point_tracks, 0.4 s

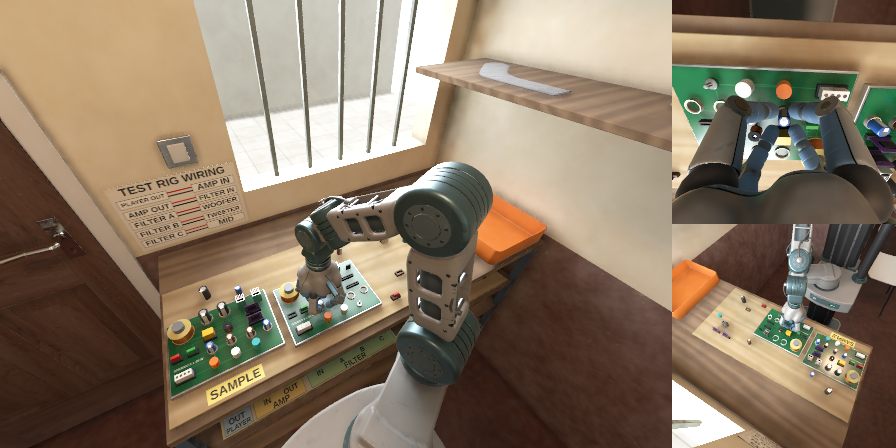R -42 211 745, 0 75 66, -97 -17 19, 26, tips 0 -23 157, 22 0 158, 0 23 158, -23 0 157. Base. Camera 714, 0 -76 -65
0: (318.0, 272.3, 0.665)
1: (327.8, 301.9, 0.740)
2: (311.6, 298.1, 0.749)
3: (0.000, -0.023, 0.157)
4: (0.022, 0.000, 0.158)
5: (0.000, 0.023, 0.158)
6: (-0.023, 0.000, 0.157)
base: (0.000, 0.000, 0.000)

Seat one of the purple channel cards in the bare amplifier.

0: (317.8, 268.9, 0.657)
1: (327.7, 299.2, 0.732)
2: (311.4, 295.3, 0.740)
